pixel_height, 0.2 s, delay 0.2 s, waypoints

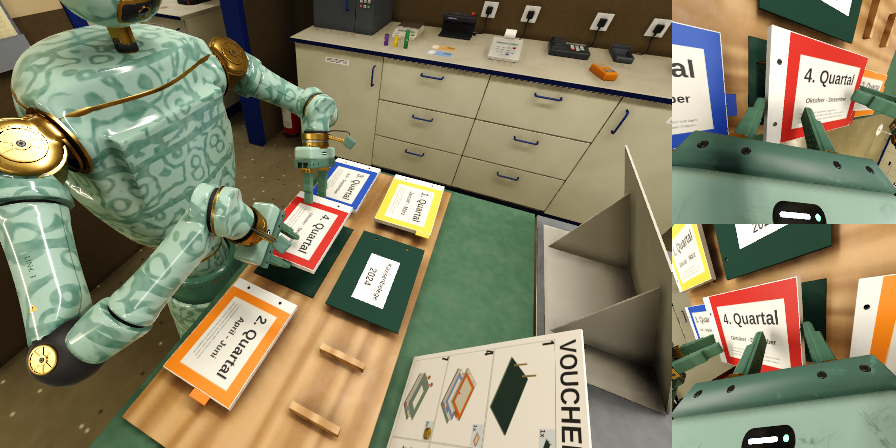R -93 506 416, 41 85 33, -26 46 -85, 52. L -43 505 586, 0 85 -52, -49 -46 -74, 52. Base. Camera 609, 1 72 70, 100 -2 0

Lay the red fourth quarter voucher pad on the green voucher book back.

R288248096503499499498 L315199096498501501498 B500500500
